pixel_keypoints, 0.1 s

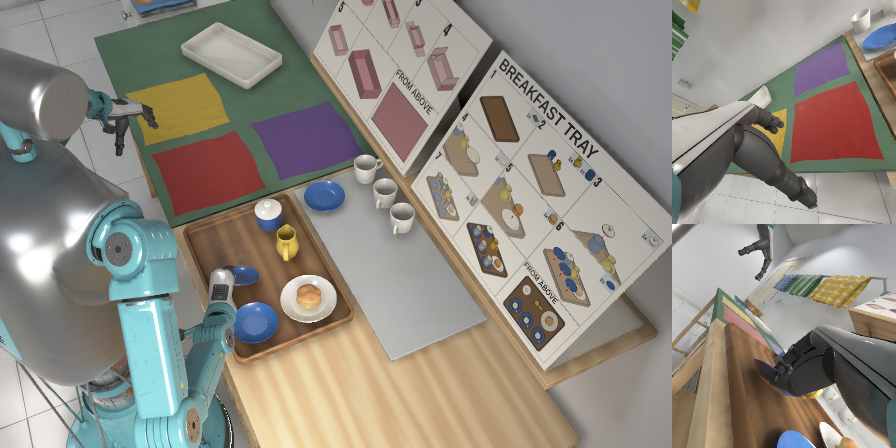R -252 138 1624, 4 3 100, 3 -100 3, 0, tips 16 40 124, 21 54 124, 4 52 124. L -491 -213 1726, 1 64 77, -57 64 -52, 96, tips 15 12 123, 21 -106 124, 4 -106 125. Base. Camera 1392, -1 -64 -77

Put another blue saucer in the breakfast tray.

R381592501391594501391581501t498518493i499489495m500495498 L289314500 B500500500
